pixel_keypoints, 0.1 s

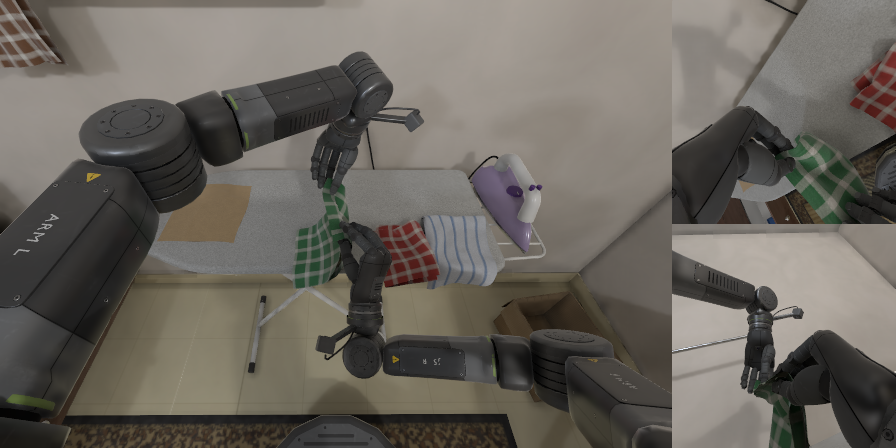R 18 11 562, -44 -75 49, 59 -65 -47, 0, tips 16 39 125, 21 52 126, 3 48 126, -13 47 122, -27 49 109. L -5 -77 621, -27 88 39, 6 42 -91, 0, tips 15 -39 124, 22 -52 126, 4 -54 125, -12 -47 122, -28 -51 109. Base. Head 0 49. Camera 1484, 0 -66 -75

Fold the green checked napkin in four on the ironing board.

R551588501515513500521503500t501519493i499490496m501495497r500501500l500501500 L522359500506448496505441505t501494498i498506498m501502499r500500500l500499501 B500500500
